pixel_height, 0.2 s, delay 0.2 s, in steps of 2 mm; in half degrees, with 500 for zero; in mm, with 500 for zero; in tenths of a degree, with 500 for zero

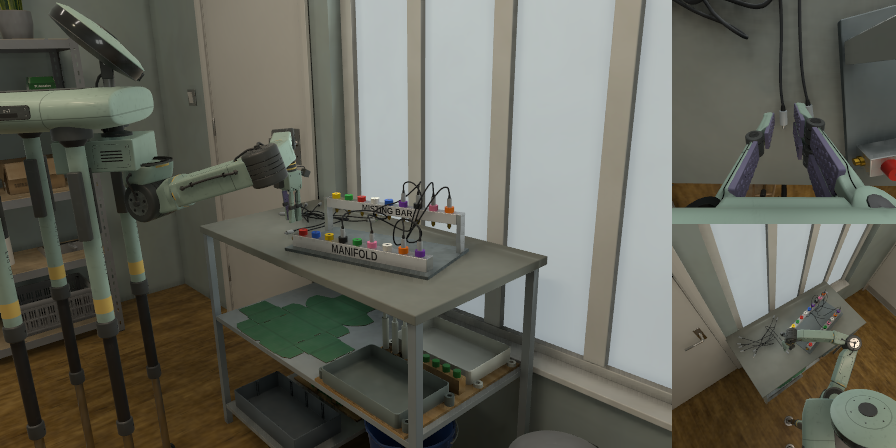R -163 452 1707, 3 100 3, 65 0 -76, 24. Base. Camera 1313, -1 27 96, 100 4 0

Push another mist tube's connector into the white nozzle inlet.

R292224414497496504500 B500500500
